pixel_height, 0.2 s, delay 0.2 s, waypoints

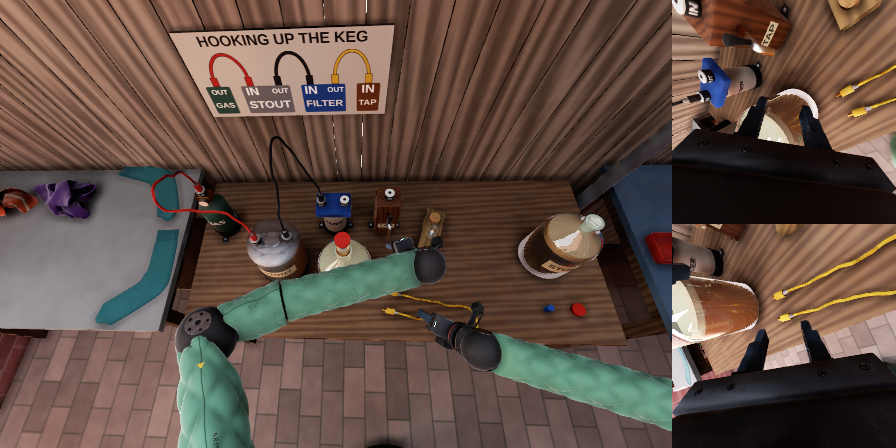R 220 944 161, -32 82 48, 83 49 -26, 46. L 125 888 335, -24 86 46, 32 51 -80, 46. Base. Camera 1125, -5 89 44, 100 5 0

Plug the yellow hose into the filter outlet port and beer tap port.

R428339147476515519500 L398274160467524538500 B500500500
